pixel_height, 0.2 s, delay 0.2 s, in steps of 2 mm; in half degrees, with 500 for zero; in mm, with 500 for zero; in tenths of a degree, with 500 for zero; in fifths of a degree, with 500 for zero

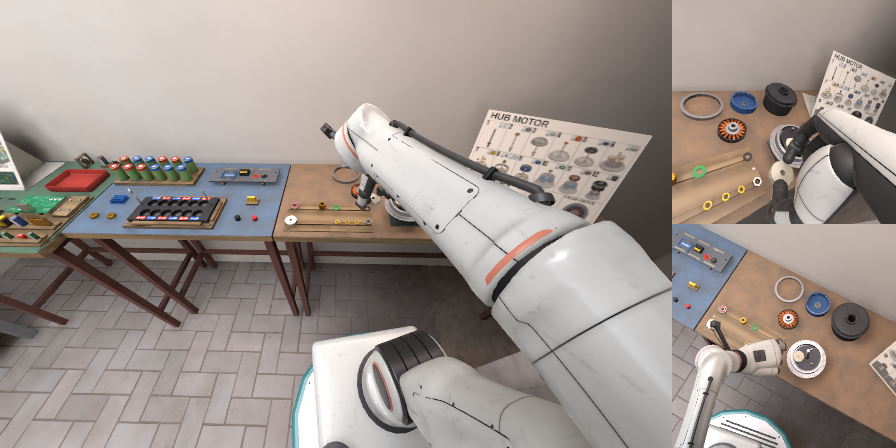R 107 430 467, -12 98 13, 77 1 64, 16, tips 24 40 155, 25 91 157, 9 64 89, -14 61 79, -31 59 72. Base. Head -9 49. Camera 1415, 0 75 66, 100 0 0

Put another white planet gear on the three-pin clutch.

R409192501500501498485t501510496i501491496m500500500r500500500l500500500 B500500500
